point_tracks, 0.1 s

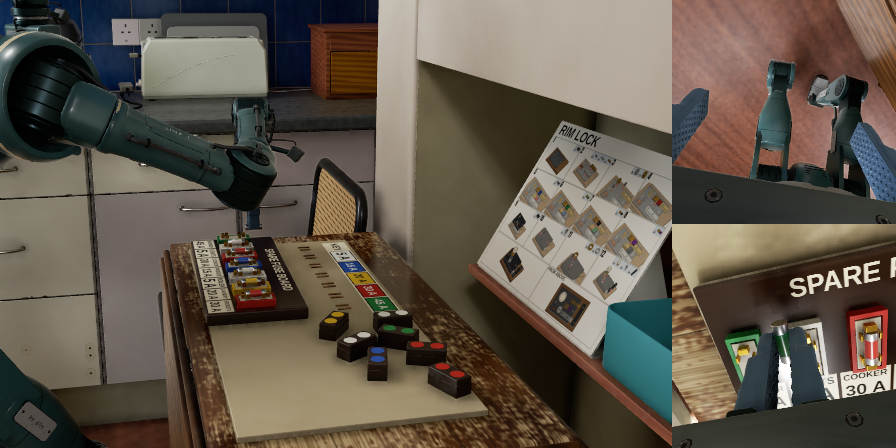R -159 -5 1697, 0 96 27, 24 27 -93, 10. L -565 -254 1675, -1 96 27, 80 17 -57, 110. Base. Camera 1294, 1 -96 -27
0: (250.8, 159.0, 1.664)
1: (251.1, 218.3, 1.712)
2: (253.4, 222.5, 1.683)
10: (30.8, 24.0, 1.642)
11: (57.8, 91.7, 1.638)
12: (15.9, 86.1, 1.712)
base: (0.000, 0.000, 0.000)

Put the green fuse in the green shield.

0: (234.2, 158.7, 1.690)
1: (235.1, 217.4, 1.736)
2: (236.7, 221.1, 1.710)
10: (30.8, 23.9, 1.642)
11: (57.8, 91.6, 1.638)
12: (15.9, 86.1, 1.712)
